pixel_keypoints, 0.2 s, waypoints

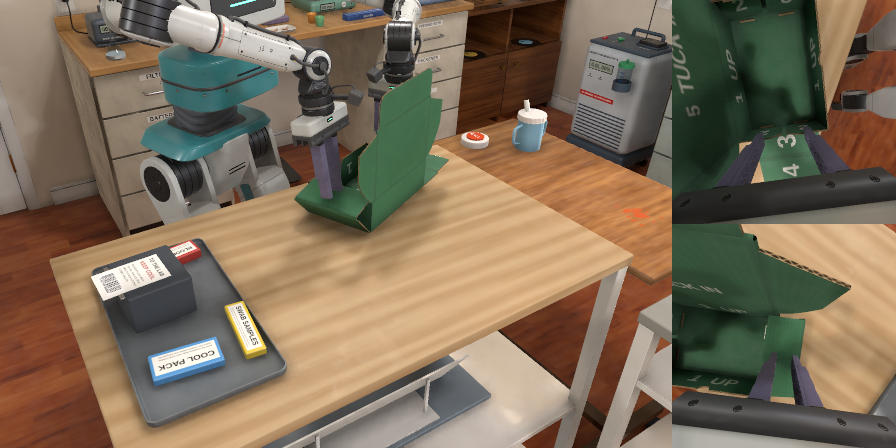R -10 -73 1238, 14 87 47, -56 46 -69, 26. L 141 -183 1422, 1 85 53, -82 -29 49, 73. Base. Camera 695, -1 -84 -54

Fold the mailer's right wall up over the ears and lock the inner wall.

R470362513503431509479457486 L559318506539382508576397506 B500500500
